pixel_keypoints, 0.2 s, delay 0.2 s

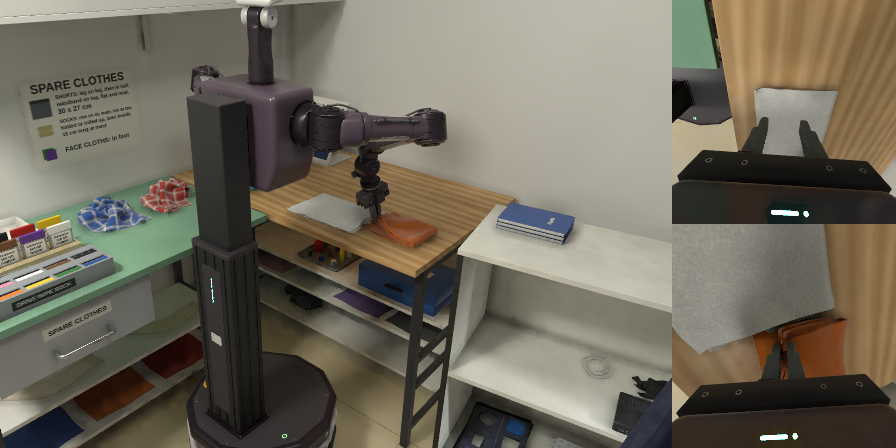R 142 -25 1949, 19 80 56, 76 -48 43, 8. L -144 -176 2028, 22 82 53, 63 -53 57, 44. Base. Camera 1661, 2 -90 -43

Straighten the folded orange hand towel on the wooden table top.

R531444497534489498538485496 L451382500 B500500500
